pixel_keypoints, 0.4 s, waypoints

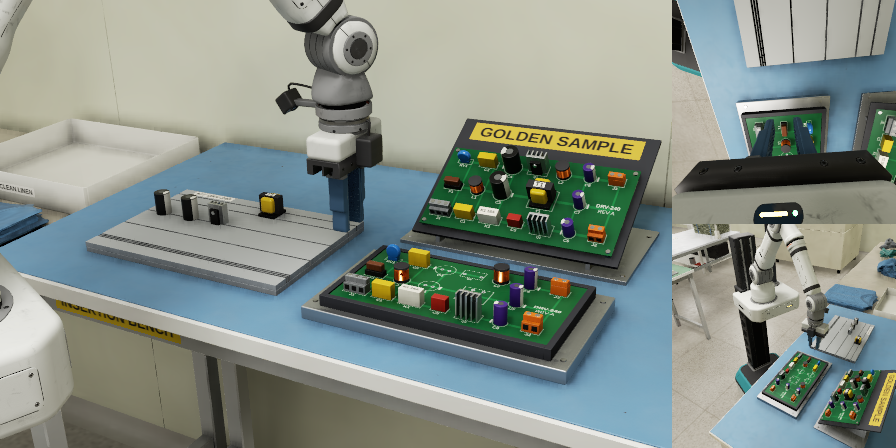R 16 -9 1175, 4 92 38, 51 -35 78, 26. Base. Camera 553, -5 -92 -39

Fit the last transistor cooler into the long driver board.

R433331588428462584449445585 B500500500
